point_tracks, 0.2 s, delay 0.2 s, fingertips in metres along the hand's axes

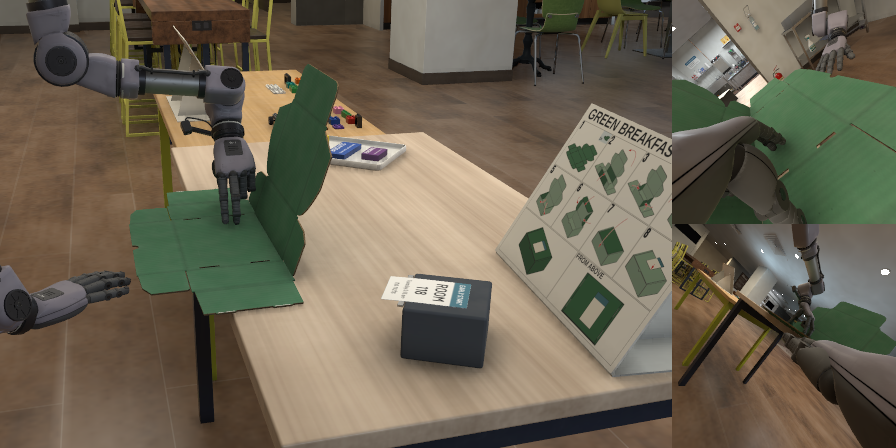R -422 175 1328, 27 65 71, 48 -73 49, 29, tips 56 104 74, 30 143 97, 5 153 102, -20 144 97, -45 123 84. L -215 -31 1577, 1 95 32, -24 -31 92, 96, tips 14 13 122, 26 -106 124, 5 -108 125, -11 -40 66, -27 -37 60. Base. Camera 1345, 1 -94 -35
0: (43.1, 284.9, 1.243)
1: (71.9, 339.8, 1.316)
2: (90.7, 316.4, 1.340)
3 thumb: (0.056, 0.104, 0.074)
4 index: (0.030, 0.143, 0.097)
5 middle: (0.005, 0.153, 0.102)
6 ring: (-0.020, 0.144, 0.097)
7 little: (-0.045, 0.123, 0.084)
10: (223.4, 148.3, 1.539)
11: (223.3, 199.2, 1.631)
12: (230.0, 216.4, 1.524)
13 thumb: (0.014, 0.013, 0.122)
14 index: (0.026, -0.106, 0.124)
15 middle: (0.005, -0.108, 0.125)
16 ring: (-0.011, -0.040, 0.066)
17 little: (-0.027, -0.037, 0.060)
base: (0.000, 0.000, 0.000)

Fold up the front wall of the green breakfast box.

0: (44.5, 284.6, 1.240)
1: (73.3, 339.6, 1.313)
2: (92.0, 316.3, 1.337)
3 thumb: (0.056, 0.104, 0.075)
7 little: (-0.044, 0.124, 0.084)
10: (224.4, 153.7, 1.539)
11: (223.5, 203.2, 1.631)
12: (230.7, 221.6, 1.531)
13 thumb: (0.012, 0.009, 0.123)
15 middle: (0.005, -0.101, 0.128)
